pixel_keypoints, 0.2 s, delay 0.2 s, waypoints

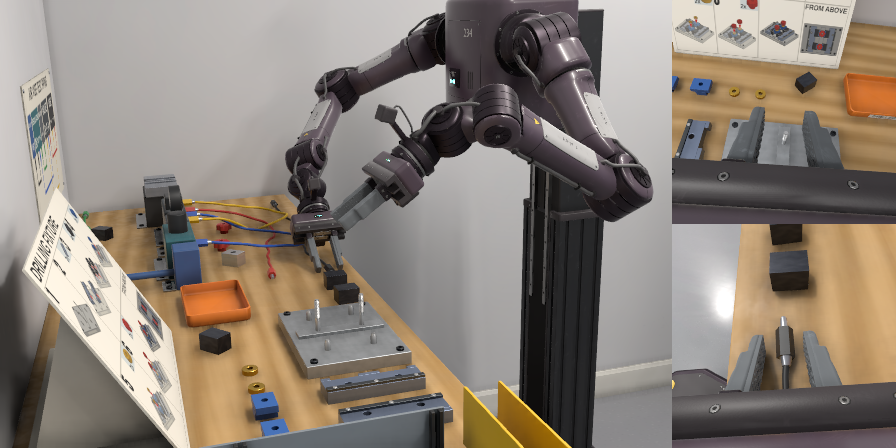R -15 82 1573, 23 78 -58, -96 10 -24, 34. L 12 -10 1174, -76 64 -5, -27 -25 93, 34. Base. Camera 1358, -4 -96 -26

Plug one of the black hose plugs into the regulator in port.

R479490500496557497487559503 L567413500 B501500500
